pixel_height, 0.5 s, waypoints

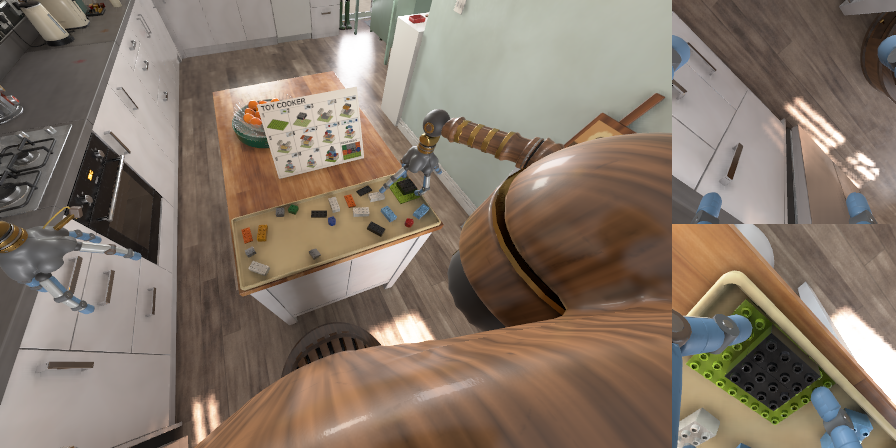R 322 726 656, 0 100 0, 38 0 -93, 83, tips 0 -51 178, 141 0 162, 0 51 178, -142 0 161. L -683 602 216, 0 100 0, 91 0 42, 195, tips 0 110 179, 110 0 179, 0 -110 179, -110 0 179. Camera 765, 0 85 52, 100 0 0

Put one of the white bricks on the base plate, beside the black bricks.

R405179069500501499497t500501500i504500496m500498500r496500496 L090270163
